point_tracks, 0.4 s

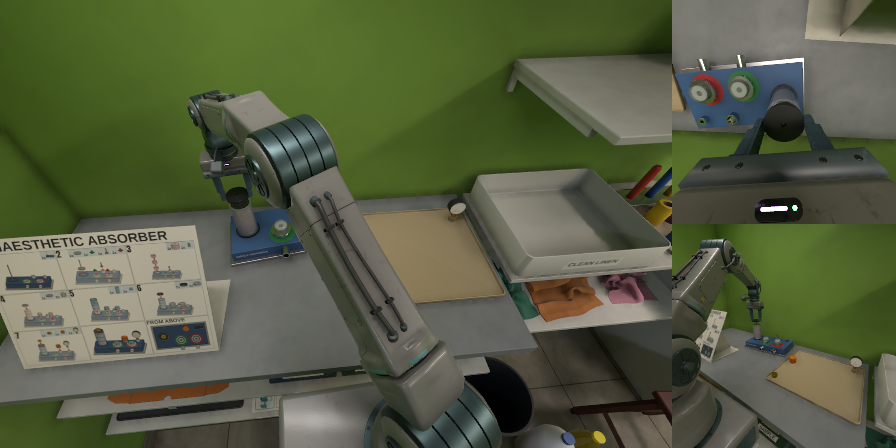R -256 -80 798, 0 68 74, -97 17 -16, 56. Base. Camera 723, 0 -68 -73
0: (223.3, 152.7, 0.710)
1: (250.6, 189.7, 0.804)
2: (220.4, 194.3, 0.792)
base: (0.000, 0.000, 0.000)

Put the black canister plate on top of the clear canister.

0: (224.6, 156.3, 0.718)
1: (249.6, 192.8, 0.811)
2: (223.6, 196.8, 0.801)
